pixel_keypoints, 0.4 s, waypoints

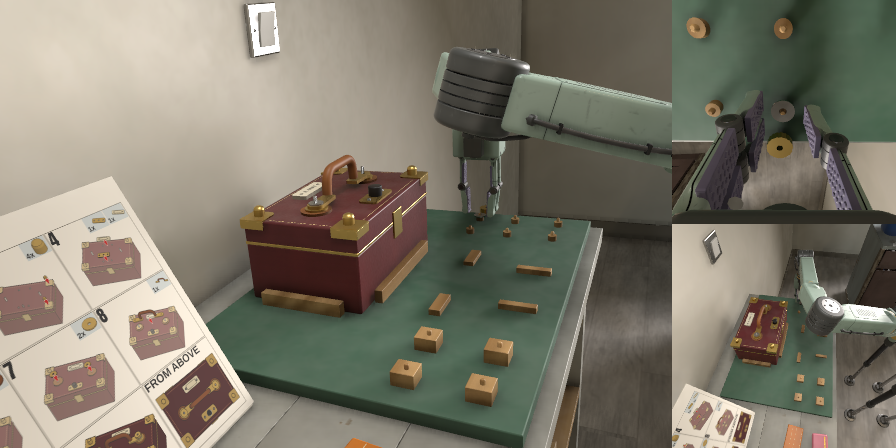R 268 -38 1140, 9 94 34, -89 -8 45, 35. Camera 1223, -8 -94 -34

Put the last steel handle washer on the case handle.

R641380502656474502627472502
